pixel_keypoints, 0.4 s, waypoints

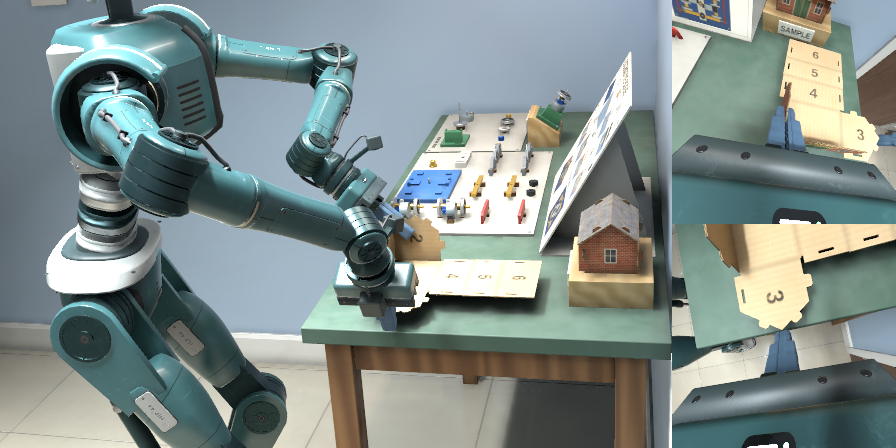R 79 146 1450, 22 63 75, 96 1 -29, 0. L 118 10 1628, 79 61 -1, -28 35 -90, 2. Base. Camera 1476, -10 -93 -35

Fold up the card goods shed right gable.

R536545501545616501558617501 L513442500568511501570505499
